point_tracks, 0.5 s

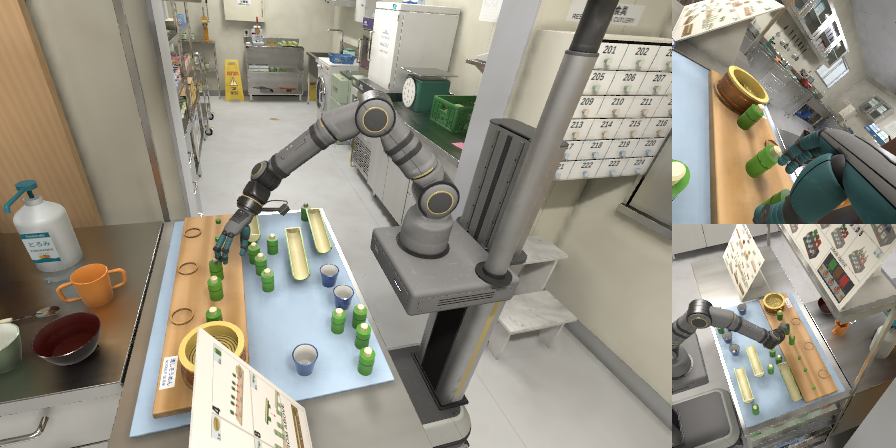R -254 78 865, -18 92 35, -49 22 -84, 47, tips 12 10 105, 17 69 105, 3 69 105. Base. Camera 651, 6 -84 -54
0: (236.8, 209.3, 0.823)
1: (242.3, 250.6, 0.893)
2: (222.3, 258.7, 0.837)
3: (0.012, 0.010, 0.105)
4: (0.017, 0.069, 0.105)
5: (0.003, 0.069, 0.105)
base: (0.000, 0.000, 0.000)

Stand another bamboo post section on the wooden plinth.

0: (270.2, 216.4, 0.832)
1: (272.3, 257.1, 0.900)
2: (259.9, 267.1, 0.838)
3: (0.012, 0.009, 0.105)
4: (0.017, 0.070, 0.105)
